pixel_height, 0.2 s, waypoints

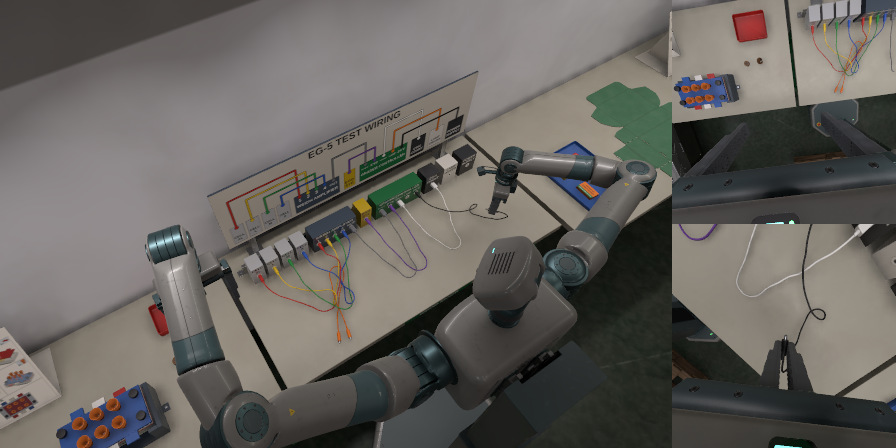R 521 1386 1023, -1 100 -1, 32 1 95, 11. L -332 970 455, 0 100 0, 85 0 53, 128. Base. Camera 1513, -3 82 57, 100 4 0

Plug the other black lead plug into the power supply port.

R495195121501522499495 L207306543 B500500500
